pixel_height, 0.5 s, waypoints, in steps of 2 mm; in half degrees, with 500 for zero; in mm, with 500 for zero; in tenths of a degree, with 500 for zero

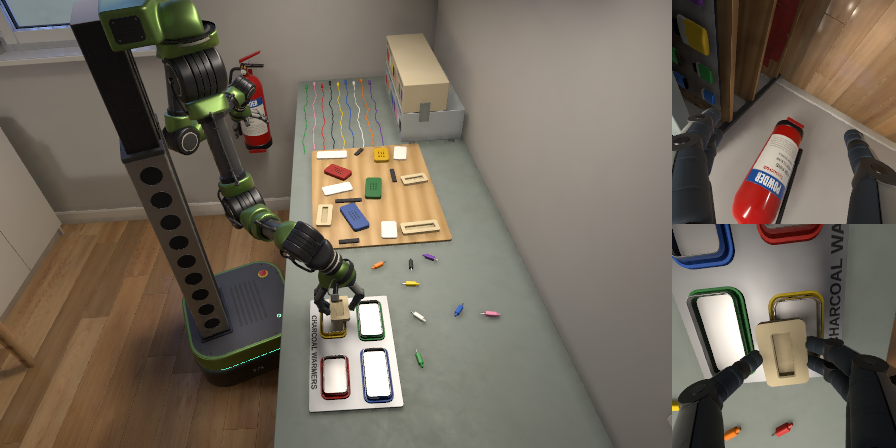R -41 898 690, 0 100 -5, -100 0 -3, 44, tips 0 -31 145, 12 30 146, -12 31 146. L -429 947 1724, 18 88 45, -89 33 -30, 126, tips 0 75 145, 12 -74 147, -12 -74 147. Base. Camera 1813, -4 67 75, 100 6 0

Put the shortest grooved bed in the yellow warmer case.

R336305456505506500485t500511498i500492498m500490498 L250127433 B500500500
